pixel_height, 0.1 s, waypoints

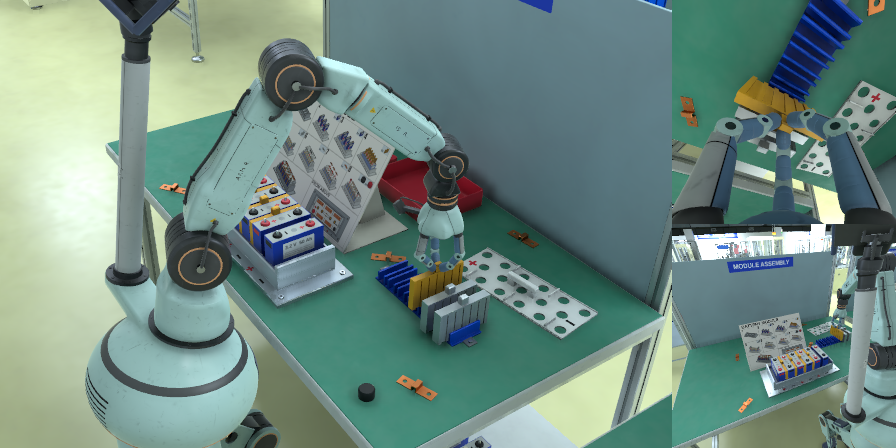R 210 1022 1367, 1 100 1, 84 -1 54, 9, tips 0 -12 144, 12 6 144, -11 6 144. Base. Camera 1153, 0 56 83, 100 0 0

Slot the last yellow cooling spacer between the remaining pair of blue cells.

R393220208500499500491t500508496i488494493m512494493 B500500500
